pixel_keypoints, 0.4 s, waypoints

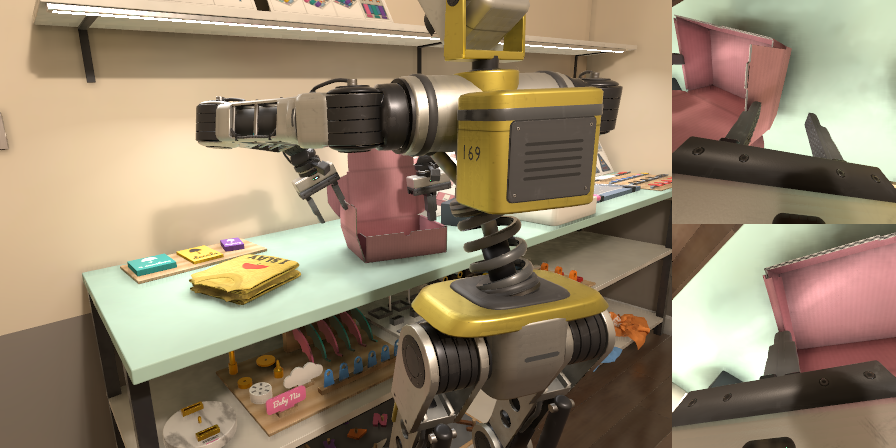R 269 -22 1278, 15 95 27, -95 21 -22, 0. L -9 -32 1196, 44 83 33, -86 50 -13, 60. Base. Camera 387, -4 -97 -24

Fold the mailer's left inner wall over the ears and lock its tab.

R590429502597490501591492501 L491425511497496509525471510 B500500500
